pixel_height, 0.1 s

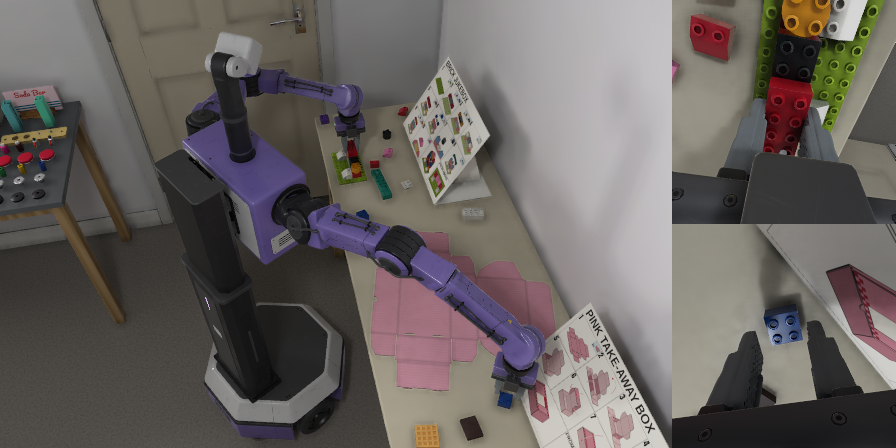R 344 1422 719, 0 100 0, 93 0 -37, 39. L -23 1416 1627, 1 100 1, -98 1 -18, 30. Base. Camera 1479, -4 74 67, 100 5 0

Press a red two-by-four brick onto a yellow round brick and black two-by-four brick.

R508386071500534500500 L350146063499500501517 B500500500
